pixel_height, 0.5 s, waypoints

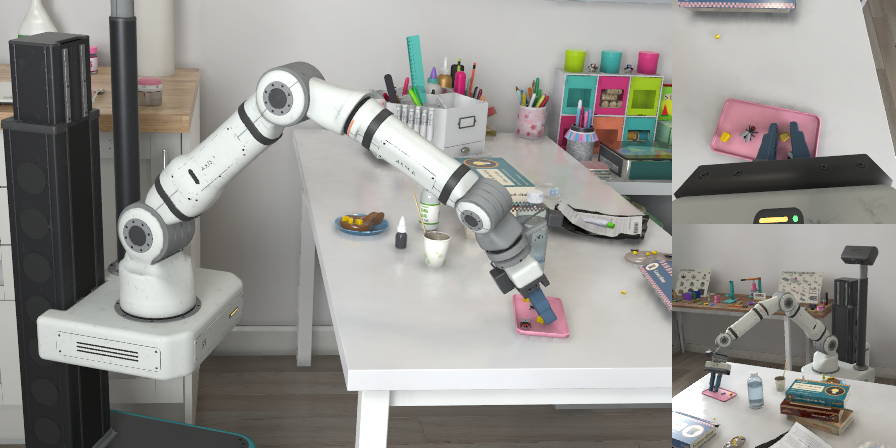R 372 640 1465, 54 83 9, 16 0 -99, 17. Base. Camera 662, 1 32 95, 100 -4 0

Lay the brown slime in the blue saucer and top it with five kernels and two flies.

R545298045500500500494 B500500500
